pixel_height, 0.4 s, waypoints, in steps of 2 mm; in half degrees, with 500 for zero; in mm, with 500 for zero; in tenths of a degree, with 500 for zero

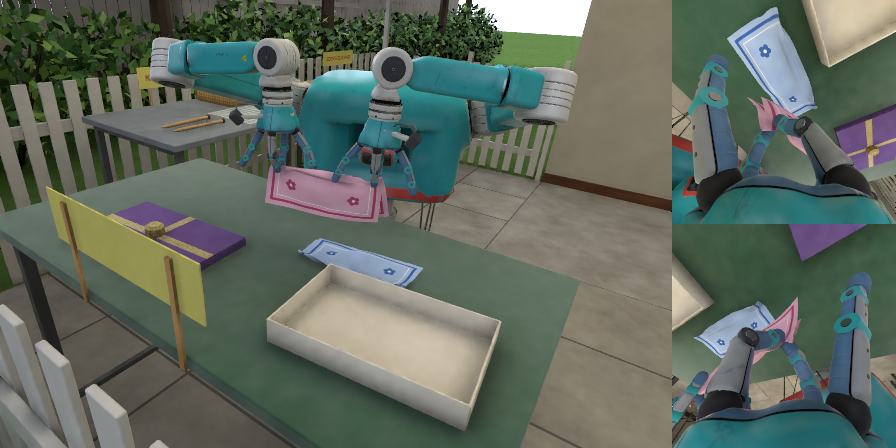R -106 302 872, 1 100 -7, 23 6 97, 0, tips 0 -8 121, 82 0 120, 0 4 119, -75 0 121. L 87 301 790, -7 100 -5, -22 -7 -97, 0, tips 0 -7 119, 75 0 122, 0 -20 120, -76 0 122. Base. Camera 1284, 2 44 90, 100 -5 0

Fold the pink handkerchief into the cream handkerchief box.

R308174491495508501500t500509494i503500498m500489493r500500500 L408196492496509501500t500494495i501500500m500511496r500500500 B500500500
